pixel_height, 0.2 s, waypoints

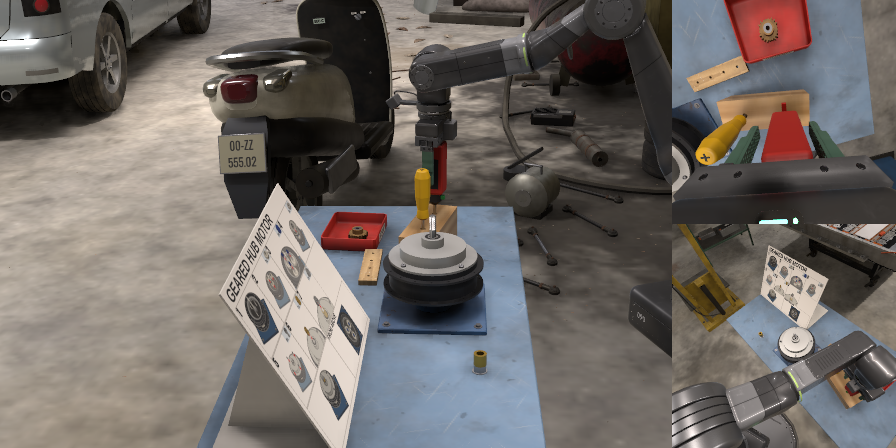R 173 646 1827, -1 100 0, 37 0 93, 70. Base. Camera 806, -2 38 92, 100 4 0

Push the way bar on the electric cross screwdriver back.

R433172160500500500500 B500500500
